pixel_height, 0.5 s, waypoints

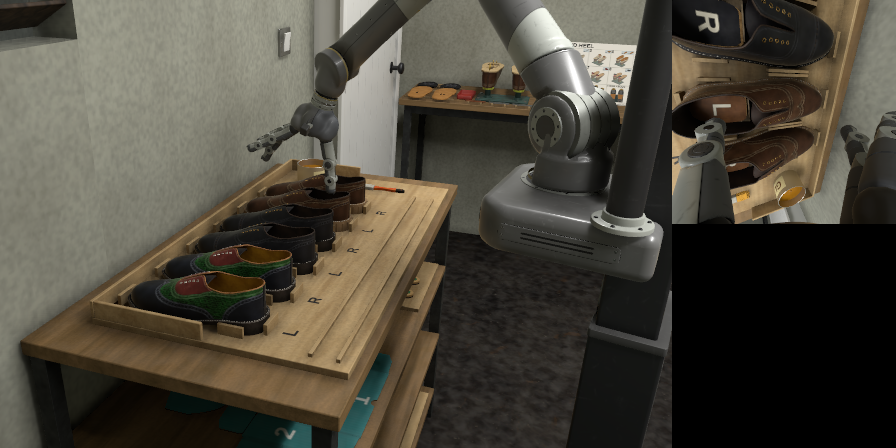R -83 492 1524, -32 94 11, -89 -34 30, 152, tips 0 -92 176, 30 123 158, 0 90 178, -30 125 157. Base. Camera 641, 1 39 92, 100 -2 0

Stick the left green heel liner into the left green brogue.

R305152178500500500500t500499500i500501499r500500501 B500500500
